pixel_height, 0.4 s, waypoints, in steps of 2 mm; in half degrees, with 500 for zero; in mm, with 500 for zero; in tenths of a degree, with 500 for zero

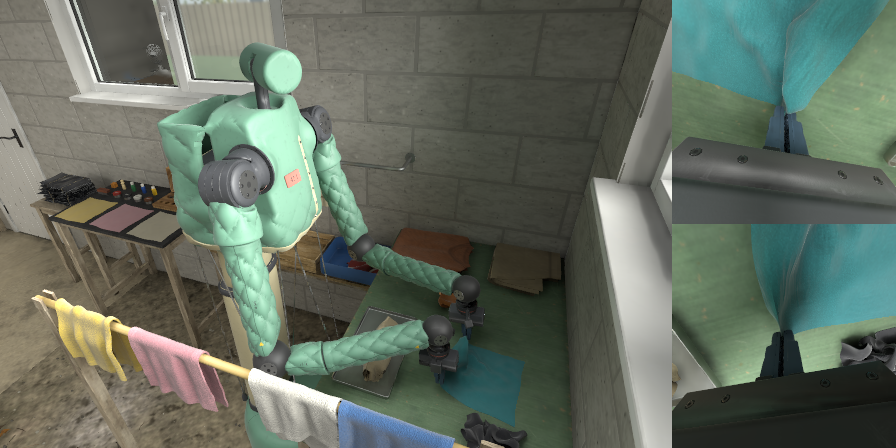R 264 1118 839, 10 99 -5, 91 -11 -40, 3. L 396 1119 1014, 11 99 -5, -91 12 40, 3. Base. Camera 1974, -3 53 85, 100 6 0

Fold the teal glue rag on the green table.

R443368449497499493501 L466324448498500493502 B500500500
